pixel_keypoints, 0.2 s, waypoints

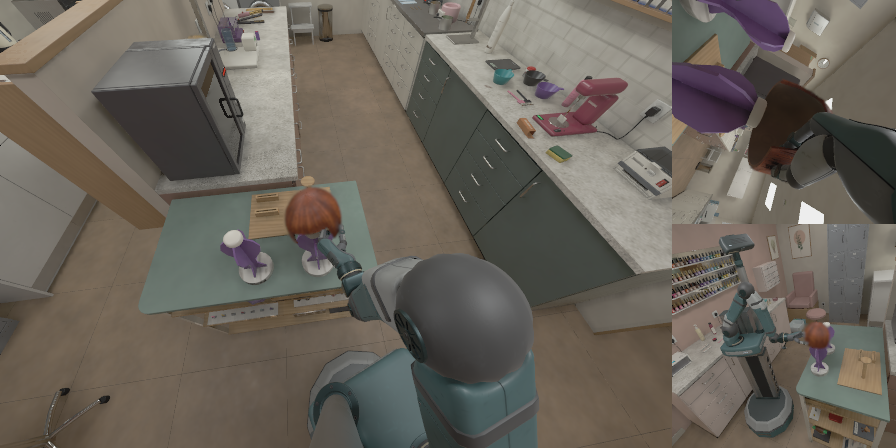R 4 11 668, 22 -69 68, -92 -38 -8, 1, tips 13 38 124, 21 51 125, 4 56 126. Base. Head 63 57. Camera 891, 0 -54 -84

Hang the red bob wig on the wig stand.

R490552500502505499498503500t508516494i499493498m501491495 B500500500
